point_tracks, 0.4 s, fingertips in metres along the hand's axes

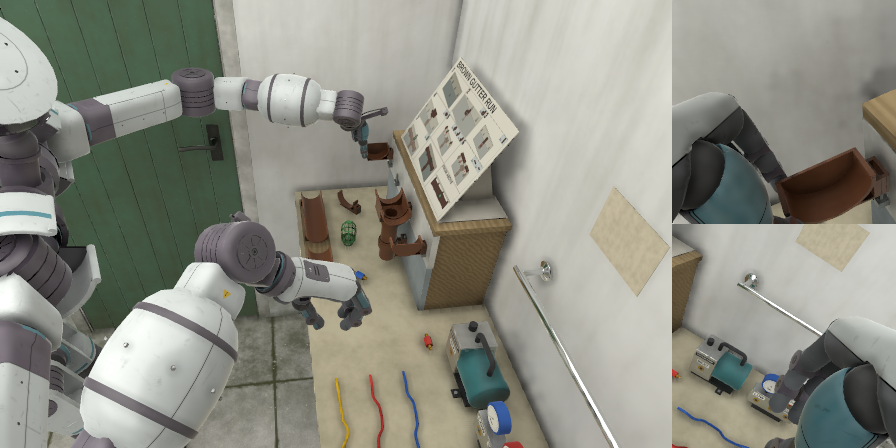R -8 160 820, 7 70 71, 99 -15 6, 24, tips 21 36 153, 34 80 154, 9 80 154. L 90 -250 1598, 21 71 67, 12 66 -74, 15, tips 21 -33 153, 23 -80 155, 9 -56 79. Base. Camera 1161, 2 -75 -66
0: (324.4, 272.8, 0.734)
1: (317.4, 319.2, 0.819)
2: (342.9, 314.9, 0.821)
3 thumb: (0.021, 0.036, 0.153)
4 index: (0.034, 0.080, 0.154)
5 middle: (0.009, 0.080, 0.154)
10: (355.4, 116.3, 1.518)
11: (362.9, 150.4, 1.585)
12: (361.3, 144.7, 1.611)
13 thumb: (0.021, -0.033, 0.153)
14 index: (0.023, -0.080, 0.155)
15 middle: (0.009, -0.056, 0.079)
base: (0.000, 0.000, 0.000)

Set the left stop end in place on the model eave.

0: (324.5, 272.8, 0.735)
1: (317.5, 319.2, 0.819)
2: (343.0, 314.9, 0.821)
3 thumb: (0.021, 0.035, 0.153)
5 middle: (0.009, 0.080, 0.155)
10: (355.2, 120.6, 1.528)
11: (362.4, 153.1, 1.601)
12: (361.4, 149.7, 1.616)
13 thumb: (0.024, -0.052, 0.149)
14 index: (0.026, -0.061, 0.149)
